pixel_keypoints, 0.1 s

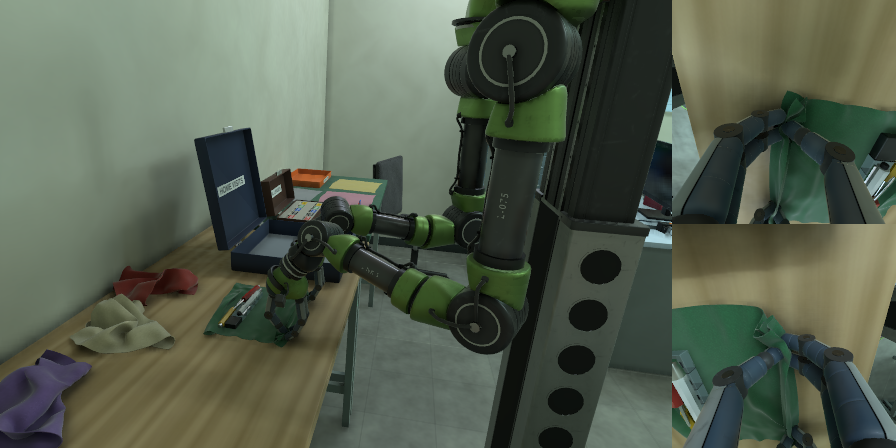R -78 186 1086, -5 95 31, 98 10 -15, 0, tips 0 -6 145, 12 5 145, -12 4 146. L -109 236 928, -4 95 31, -98 -9 15, 0, tips 0 6 145, 12 -7 146, -12 -6 146. Base. Camera 1356, 5 -95 -31

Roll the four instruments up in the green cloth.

R468531496463595496474597495t500528481i500478488m500478487 L450572494445646494454648494t500470480i500523487m500524487 B500500500
